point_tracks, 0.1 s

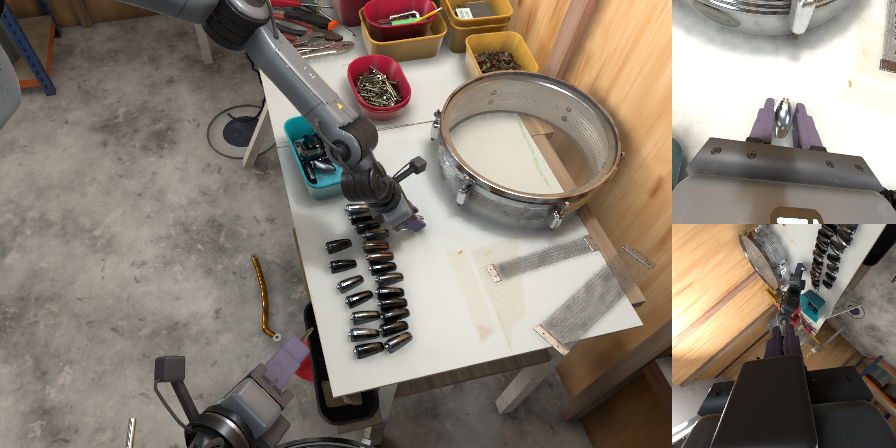R -52 154 634, 45 -43 78, -53 57 62, 7. L 164 -12 1122, 55 31 78, 32 78 -53, 27. Base. Camera 939, 0 -56 -83
0: (230.6, 426.2, 0.540)
1: (296.7, 347.5, 0.625)
2: (285.8, 356.9, 0.642)
10: (386.3, 197.7, 1.028)
11: (417.6, 226.2, 1.109)
12: (408.7, 208.9, 1.134)
base: (0.000, 0.000, 0.000)

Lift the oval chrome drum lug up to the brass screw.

0: (230.7, 426.1, 0.540)
1: (295.3, 348.7, 0.628)
2: (287.1, 355.7, 0.640)
10: (386.7, 195.0, 1.021)
11: (415.7, 218.9, 1.109)
12: (411.7, 211.1, 1.120)
